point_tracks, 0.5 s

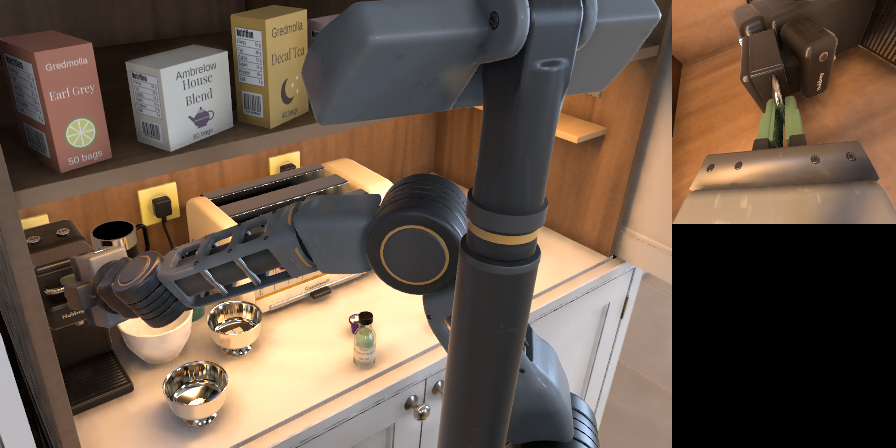R -362 84 884, -75 3 66, 20 96 19, 8. Camera 732, 0 -88 -48
0: (123.0, 286.3, 0.805)
1: (75.3, 273.6, 0.882)
2: (80.7, 292.2, 0.887)

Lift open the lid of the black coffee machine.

0: (121.0, 275.3, 0.798)
1: (72.5, 261.3, 0.873)
2: (77.2, 278.2, 0.879)
